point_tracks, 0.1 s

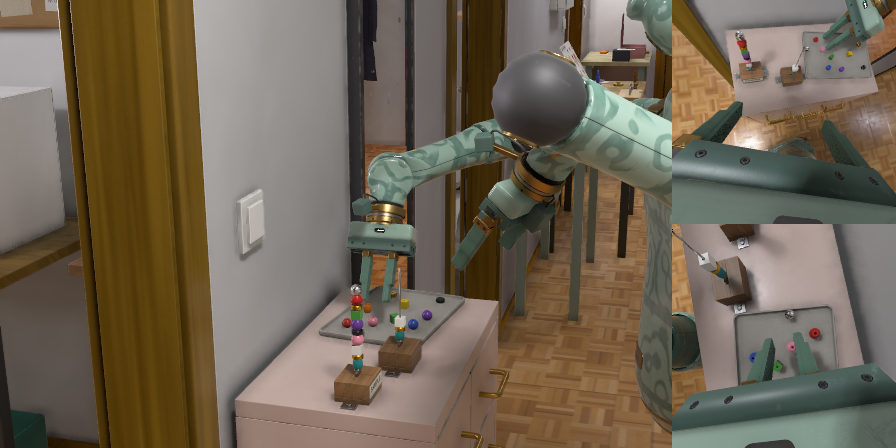R 68 120 1663, -13 97 -20, -95 -6 31, 27. L 208 35 1359, -41 71 58, 66 -21 72, 110. Camera 617, -2 -96 -26
0: (383.0, 225.0, 1.688)
1: (388.1, 294.5, 1.656)
2: (361.4, 292.2, 1.671)
10: (529.5, 185.1, 1.290)
11: (509.1, 237.7, 1.406)
12: (458.3, 259.3, 1.312)

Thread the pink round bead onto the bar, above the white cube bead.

0: (380.6, 231.8, 1.699)
1: (385.4, 301.0, 1.668)
2: (359.0, 298.5, 1.683)
10: (529.4, 185.2, 1.290)
11: (509.1, 237.8, 1.406)
12: (458.2, 259.4, 1.312)
